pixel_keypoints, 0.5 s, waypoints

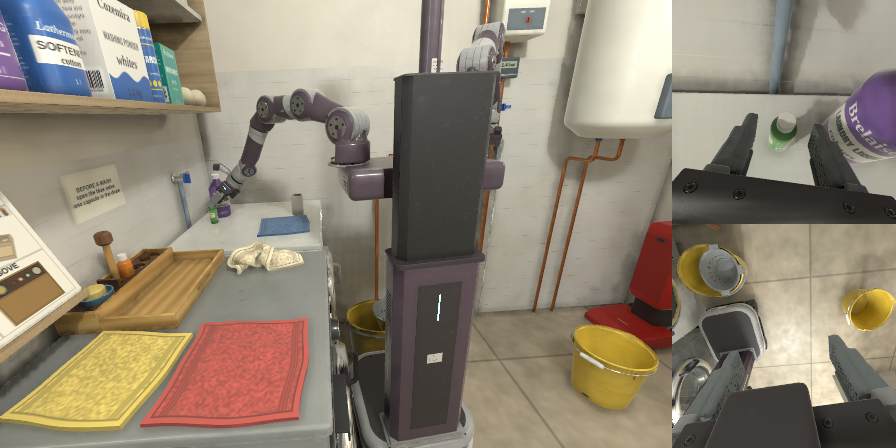R 619 -259 1257, 4 94 34, 99 -9 12, 94. L -514 -93 1274, -72 61 33, 14 -34 93, 56. Base. Camera 416, -4 -94 -34

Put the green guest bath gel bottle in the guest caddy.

R649362500633408500658405500 L391449510379472511370480511 B500500500
